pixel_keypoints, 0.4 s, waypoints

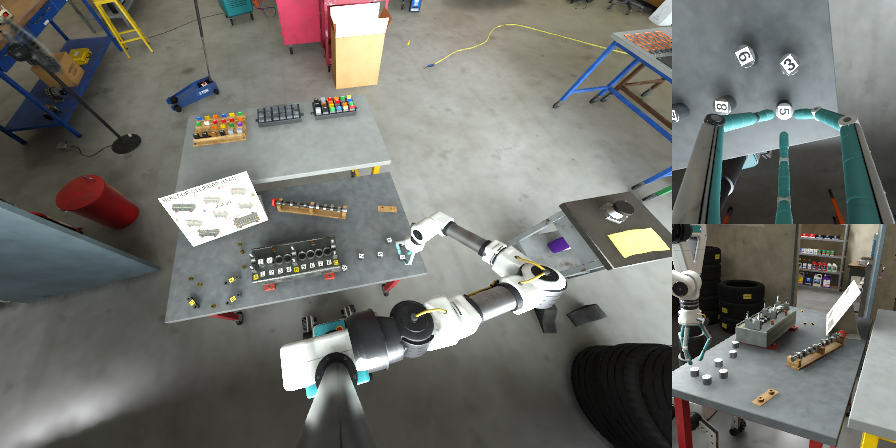R 344 157 1125, 1 46 89, 83 49 -26, 35, tips 0 -24 199, 20 12 199, -21 12 199. Base. Camera 1142, -1 -46 -89

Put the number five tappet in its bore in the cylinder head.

R572537534559544532571554529t500494500i505503500m495503500 B500500500
